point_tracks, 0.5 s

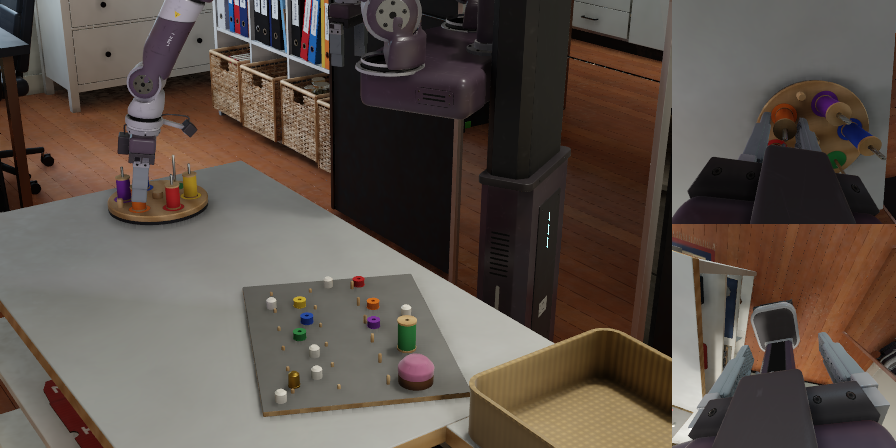R 30 -380 2334, 1 92 39, 50 -35 79, 94. L -383 -63 2013, -13 92 37, -15 -39 91, 37. Base. Camera 789, -1 -92 -39
0: (347.9, 1.4, 2.286)
1: (335.7, 60.4, 2.289)
2: (360.6, 49.3, 2.379)
10: (142.4, 131.8, 1.969)
11: (138.9, 185.3, 2.039)
12: (138.2, 195.8, 1.987)
base: (0.000, 0.000, 0.000)

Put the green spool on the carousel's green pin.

0: (348.2, 1.3, 2.287)
1: (335.9, 60.2, 2.289)
2: (360.8, 49.2, 2.379)
10: (143.6, 111.2, 1.902)
11: (138.8, 167.2, 1.972)
12: (140.3, 177.9, 1.919)
